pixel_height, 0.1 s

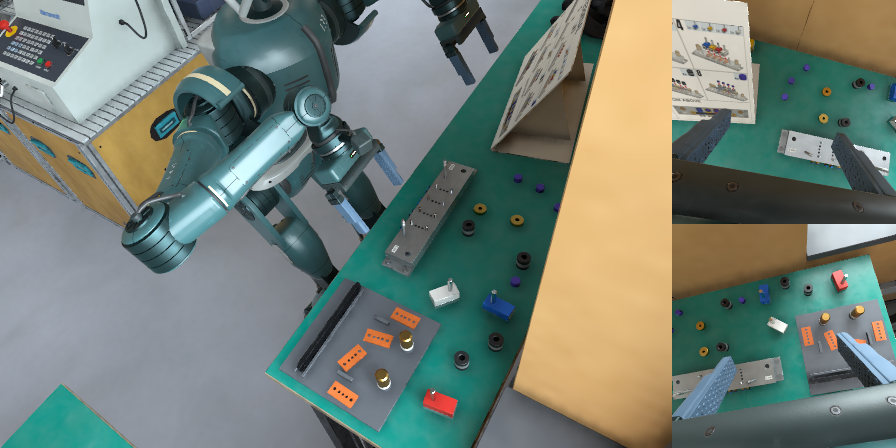R -39 659 583, 44 86 -28, -55 0 -84, 110. L 198 660 944, 43 86 -28, -55 0 -84, 110. Base. Camera 961, -13 76 63, 99 17 0

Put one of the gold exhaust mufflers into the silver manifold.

R377201302500500500500 L480062301 B518477516
